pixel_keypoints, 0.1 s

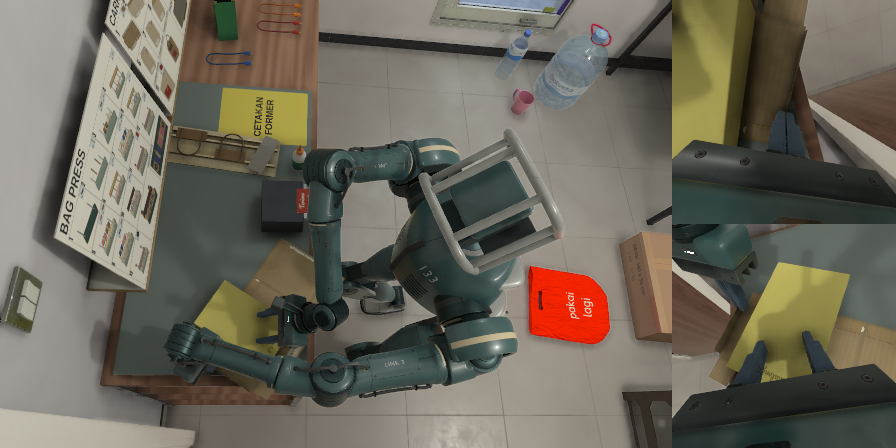R -172 244 1170, -78 27 57, -3 -92 39, 50. L -295 333 1168, 4 48 87, -50 77 -40, 0. Base. Camera 1259, 12 -39 -91

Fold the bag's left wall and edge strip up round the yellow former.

R463641502426675502427631502 L363681498372712494377702495
